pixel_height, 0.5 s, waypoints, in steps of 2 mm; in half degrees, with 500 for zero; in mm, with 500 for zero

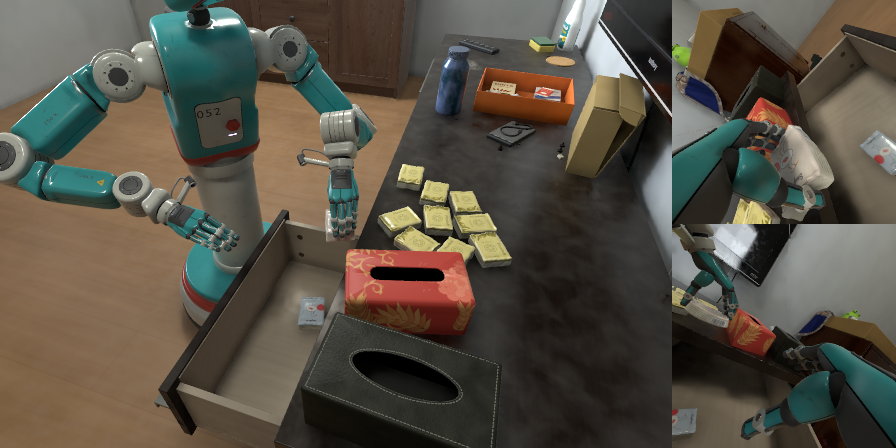R -187 453 488, 67 74 -4, 58 -55 -60, 63, tips 10 -8 81, 14 69 82, 3 70 83, -8 70 80, -19 69 68. L 0 458 537, 1 99 -14, -3 14 99, 61, tips 11 5 82, 14 -67 82, 2 -67 83, -8 -63 80, -18 -61 72. Camera 1022, 0 65 76, 100 0 0

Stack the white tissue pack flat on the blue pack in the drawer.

R203257249483486517500 L310270232500509500496t499497501i500501501m500500500r500502500l500499500
